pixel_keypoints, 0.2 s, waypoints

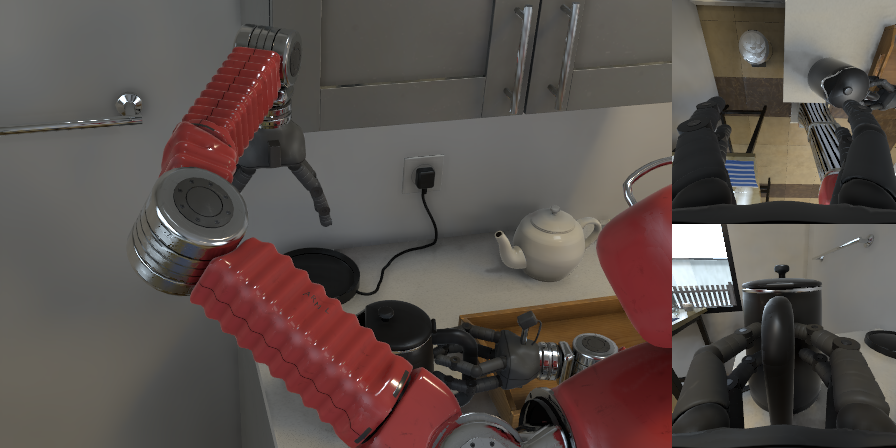R 165 206 1452, -100 -5 -2, 1 -54 84, 25, tips 18 -30 147, 18 12 143, -18 26 149, -18 -25 148. L -90 -11 1282, -2 84 54, 97 -10 20, 126, tips 18 74 147, 18 -74 147, -18 -74 147, -18 74 147. Camera 1094, 2 -84 -54

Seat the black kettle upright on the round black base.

R679702500604707503603685496t500500500i500488494m500494499r500499500 L433372500
